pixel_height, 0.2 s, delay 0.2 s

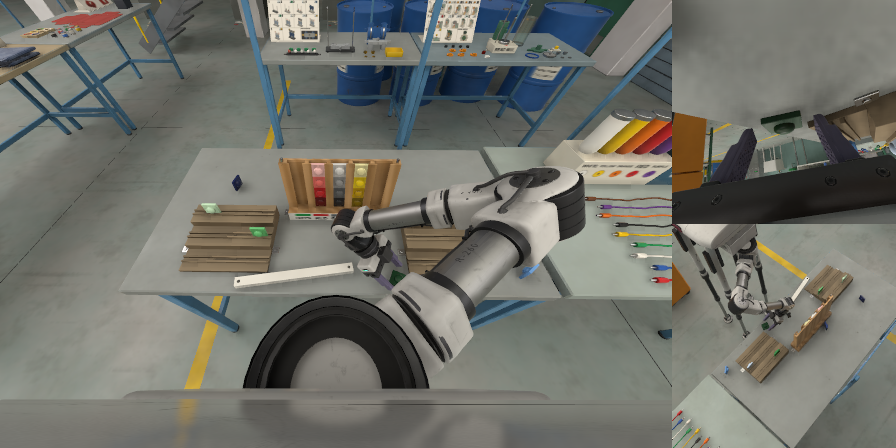R 169 622 261, 64 71 -30, 43 0 90, 70. Base. Head 0 54. Camera 644, 0 81 58, 100 0 0

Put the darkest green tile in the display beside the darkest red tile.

R392274017500500500455 B500500500
